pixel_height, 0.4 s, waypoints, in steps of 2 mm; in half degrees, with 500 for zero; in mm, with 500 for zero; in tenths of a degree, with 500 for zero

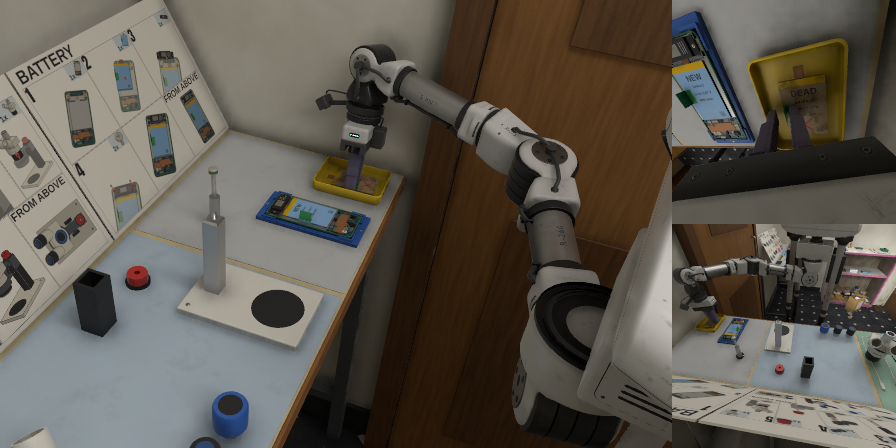R 100 690 1040, -5 98 -20, 29 20 93, 17. Base. Camera 1577, 6 61 79, 100 -10 0

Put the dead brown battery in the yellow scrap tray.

R353157471507500497540 B500500500
